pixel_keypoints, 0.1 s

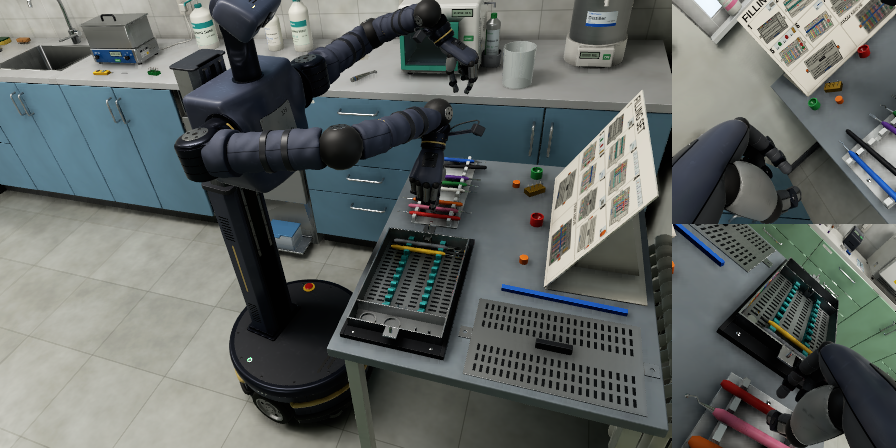R 245 -49 1272, 12 79 60, -37 60 -71, 6, tips 16 32 125, 16 62 125, 6 44 75, -10 41 66, -21 39 60. L 351 -380 1424, 13 78 61, -85 -23 47, 6, tips 15 -32 125, 16 -62 126, 6 -43 74, -10 -40 66, -21 -39 60. Base. Camera 1707, -13 -78 -61

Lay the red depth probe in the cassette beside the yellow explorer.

R596417509598474506596481510t500500500i500500501m500500500r500500500l500500500 L625233500621296499627297502t500500500i500501500m500500500r500500500l500500500
